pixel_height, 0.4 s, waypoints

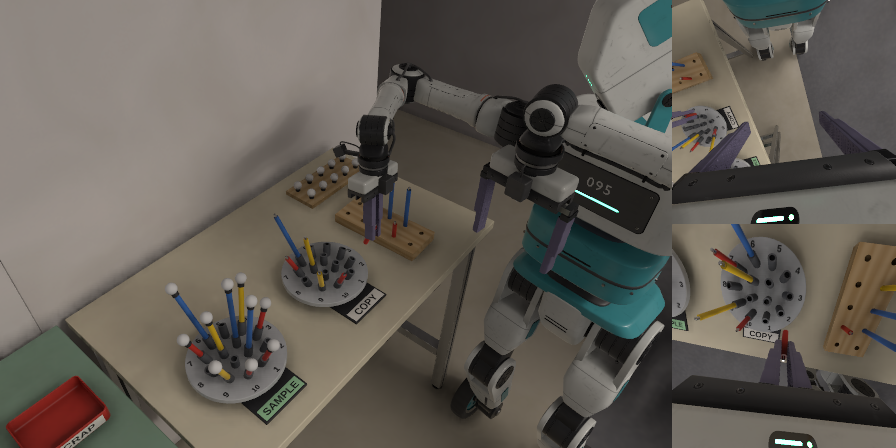R 84 834 940, 3 99 -13, 63 9 78, 11. L 305 632 682, 0 100 0, 66 0 -75, 128. Base. Camera 988, 0 65 76, 100 0 0

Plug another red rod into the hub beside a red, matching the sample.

R362258114504500512489 L511243356500500500500 B500500500
